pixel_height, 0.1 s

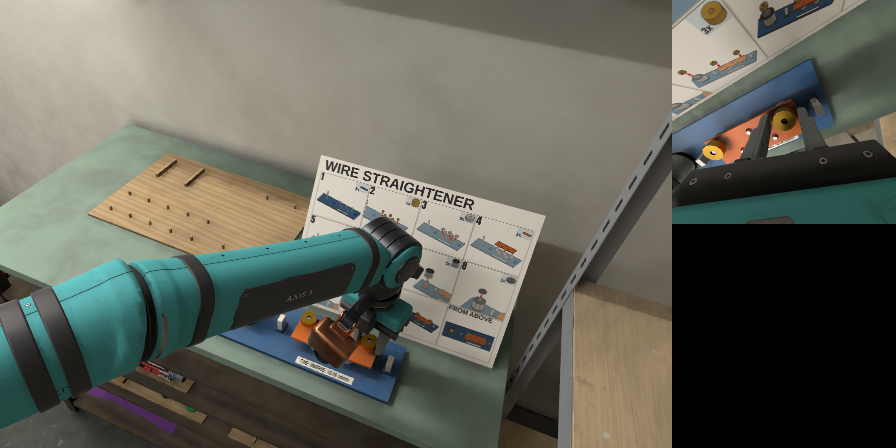R 106 703 479, 0 100 0, 80 0 -60, 38. Camera 763, 4 67 74, 100 -7 0

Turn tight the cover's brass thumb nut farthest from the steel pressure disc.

R368339060500467500501
